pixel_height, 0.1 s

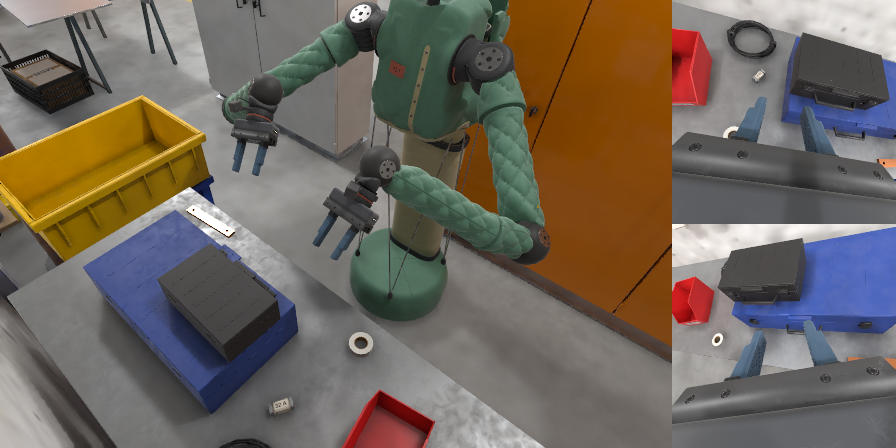R -230 700 861, -23 63 -74, -91 12 39, 49. L -20 714 609, -54 63 -55, -73 -2 69, 44. Camera 1021, 0 72 69, 100 0 0

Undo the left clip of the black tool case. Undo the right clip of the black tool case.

R242189291506514502494 L305257274503499496495
